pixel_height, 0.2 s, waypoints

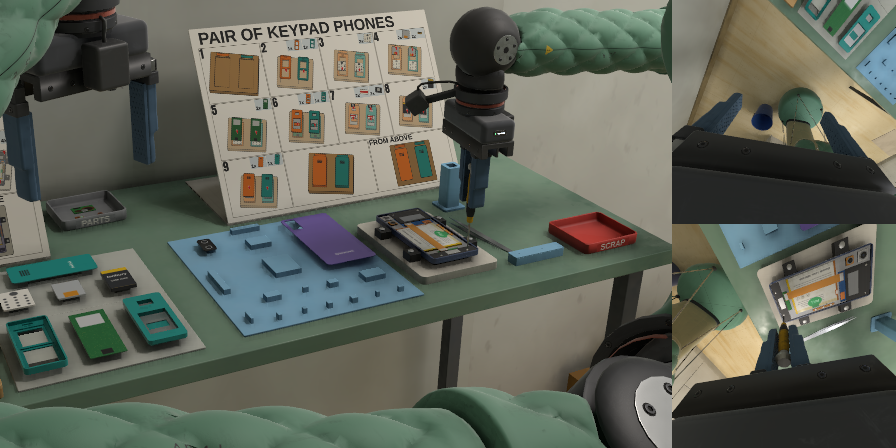R 196 498 1217, 1 100 1, -35 -1 93, 15. L -204 302 785, 0 100 0, 64 0 77, 110. Camera 604, 1 41 91, 100 -3 0

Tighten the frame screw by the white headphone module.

R471195105500500500486 L087165302
